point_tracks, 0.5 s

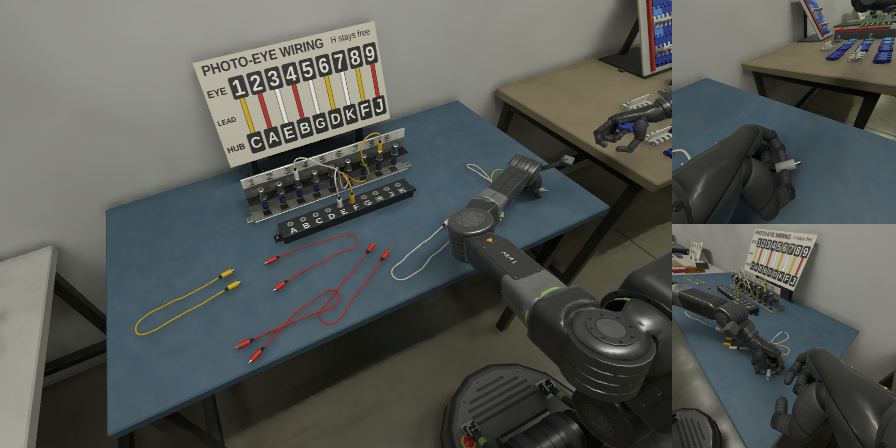R 744 -199 964, -24 87 42, -78 -43 46, 9, tips 17 30 107, 18 64 107, 7 44 74, -10 40 66, -21 39 60. L 627 -98 1106, 51 64 57, -20 73 -65, 1, tips 18 -34 105, 22 -57 107, 7 -43 69, -10 -40 62, -21 -40 56. Base. Camera 785, -6 -67 -74
0: (634.7, 105.2, 0.913)
1: (614.5, 151.7, 0.957)
2: (602.4, 148.1, 0.970)
3: (0.017, 0.030, 0.107)
4: (0.018, 0.064, 0.107)
5: (0.007, 0.044, 0.074)
6: (-0.010, 0.040, 0.066)
7: (-0.021, 0.039, 0.060)
10: (528.1, 163.2, 1.038)
11: (536.4, 193.9, 1.100)
12: (535.4, 189.4, 1.113)
13: (0.018, -0.034, 0.105)
14: (0.022, -0.057, 0.107)
15: (0.007, -0.043, 0.069)
16: (-0.010, -0.040, 0.062)
17: (-0.021, -0.040, 0.056)
base: (0.000, 0.000, 0.000)

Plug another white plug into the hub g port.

0: (634.7, 105.2, 0.914)
1: (614.5, 151.8, 0.957)
2: (602.4, 148.1, 0.970)
3: (0.017, 0.029, 0.106)
4: (0.018, 0.065, 0.107)
7: (-0.022, 0.039, 0.060)
10: (528.7, 162.0, 1.035)
11: (537.0, 192.8, 1.097)
12: (536.0, 188.5, 1.110)
13: (0.019, -0.048, 0.099)
14: (0.021, -0.044, 0.100)
15: (0.007, -0.043, 0.063)
16: (-0.010, -0.041, 0.057)
17: (-0.021, -0.040, 0.052)
